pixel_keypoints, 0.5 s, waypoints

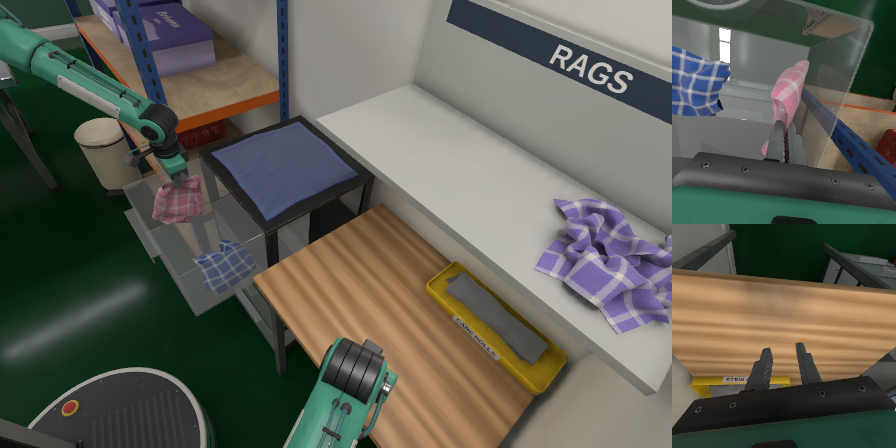R 55 267 651, 15 34 93, -83 -47 31, 32. L -456 -117 992, -15 59 79, -63 -67 38, 3. Base. Camera 1575, 9 -65 -76

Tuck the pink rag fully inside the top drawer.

R523715500 L351458575363506547365509548 B500500500
